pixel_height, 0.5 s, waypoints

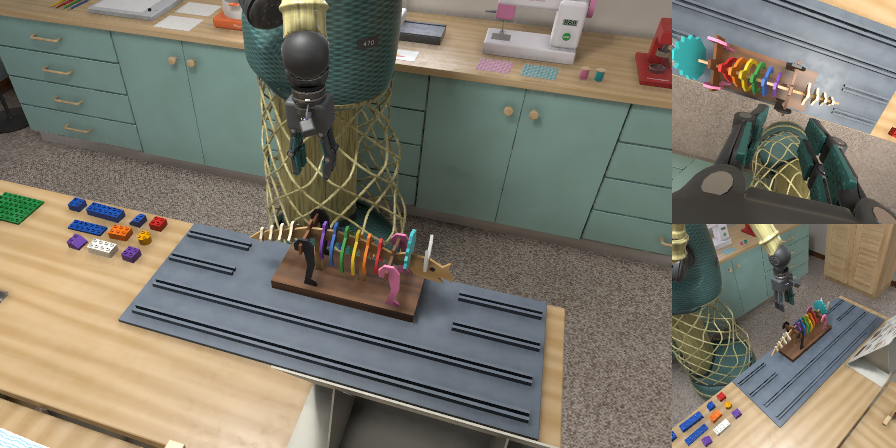R -48 645 925, 3 100 -1, -95 3 31, 50. Base. Camera 935, 0 66 75, 100 1 0

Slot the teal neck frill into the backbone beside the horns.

done
